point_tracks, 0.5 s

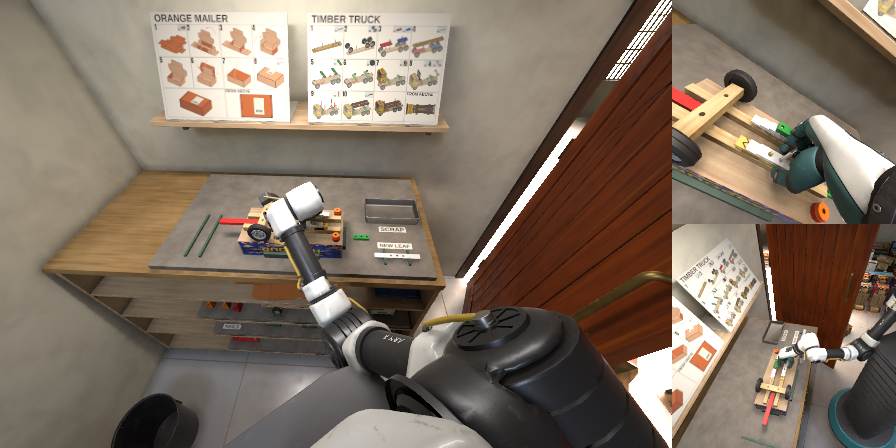R -100 -8 776, -12 65 75, 6 -75 66, 14, tips 15 26 125, 15 67 126, 6 43 74, -10 40 66, -21 39 59. Base. Head -33 46. Camera 689, 0 -69 -72
0: (304.4, 192.7, 0.686)
1: (302.8, 224.6, 0.765)
2: (304.3, 216.7, 0.787)
3: (0.015, 0.026, 0.125)
4: (0.015, 0.067, 0.126)
5: (0.006, 0.043, 0.074)
6: (-0.010, 0.040, 0.066)
7: (-0.021, 0.039, 0.059)
base: (0.000, 0.000, 0.000)
head: (-0.567, 0.800)

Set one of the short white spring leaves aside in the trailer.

0: (304.7, 192.9, 0.684)
1: (303.3, 223.6, 0.767)
2: (304.3, 218.0, 0.783)
3: (0.015, 0.032, 0.125)
4: (0.015, 0.059, 0.126)
